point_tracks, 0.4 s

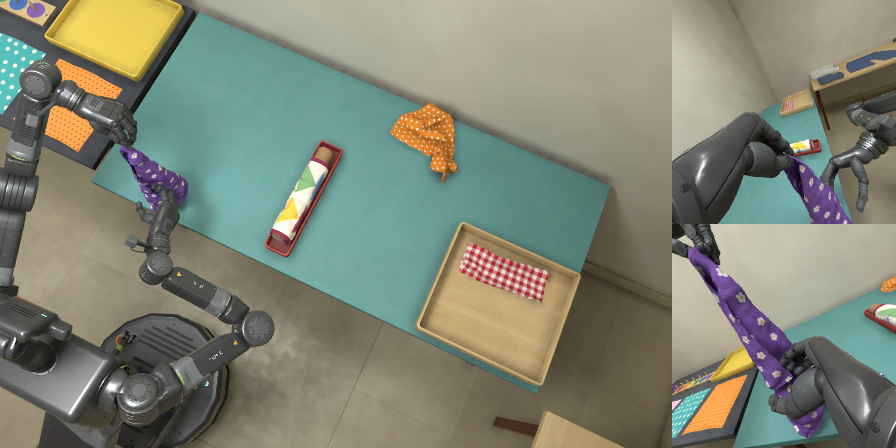R -515 -74 1496, -63 -55 54, 70 -71 10, 46, tips 15 16 124, 21 77 125, 4 77 125, -13 78 122, -28 80 109. L -503 -193 1310, 28 56 78, -93 -5 36, 0, tips 14 -40 125, 21 -51 126, 4 -48 126, -12 -47 122, -27 -49 110. Base. Camera 1626, 1 -28 -96
0: (167.7, 220.1, 1.431)
1: (138.4, 204.6, 1.493)
2: (156.2, 187.7, 1.499)
3: (0.015, 0.016, 0.124)
4: (0.021, 0.077, 0.125)
5: (0.004, 0.077, 0.125)
6: (-0.013, 0.078, 0.122)
7: (-0.028, 0.080, 0.109)
10: (94.6, 106.2, 1.217)
11: (122.2, 142.6, 1.314)
12: (128.8, 142.6, 1.306)
13: (0.014, -0.040, 0.125)
14: (0.021, -0.051, 0.126)
15: (0.004, -0.048, 0.126)
16: (-0.012, -0.047, 0.122)
17: (-0.027, -0.049, 0.110)
base: (0.000, 0.000, 0.000)

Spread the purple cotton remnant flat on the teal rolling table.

0: (164.6, 219.1, 1.431)
1: (135.5, 203.6, 1.493)
2: (153.2, 186.7, 1.500)
10: (94.5, 106.2, 1.217)
11: (122.2, 142.6, 1.314)
12: (128.7, 142.5, 1.307)
13: (0.016, -0.055, 0.120)
14: (0.020, -0.043, 0.123)
15: (0.005, -0.044, 0.124)
16: (-0.012, -0.048, 0.122)
